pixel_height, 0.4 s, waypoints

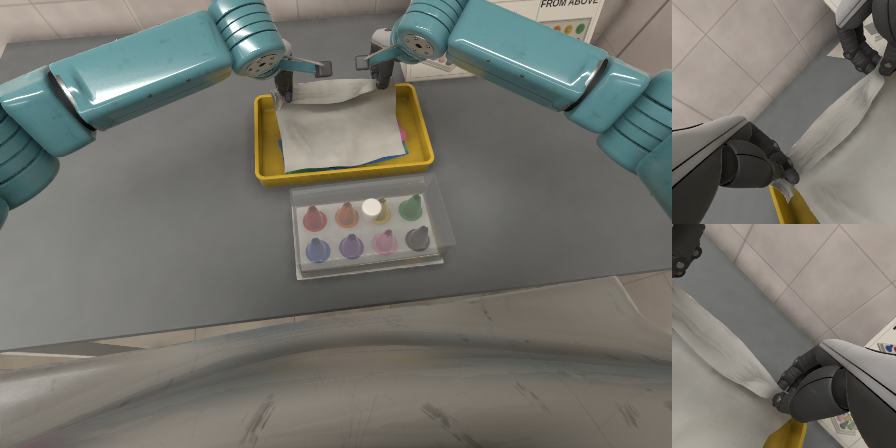R 85 451 490, 0 100 1, -17 -1 99, 0, tips 16 52 121, 20 67 124, 4 66 124. L -91 440 448, 0 100 0, 7 0 -100, 0, tips 11 -62 118, 20 -46 121, 4 -73 124. Base. Head -9 66. Camera 547, 0 91 41, 100 0 0

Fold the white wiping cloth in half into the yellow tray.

R382097089493500499500t503522487i500484495m500492497 L286110097493500500500t507487493i499507497m501506498 B500500500 E500500
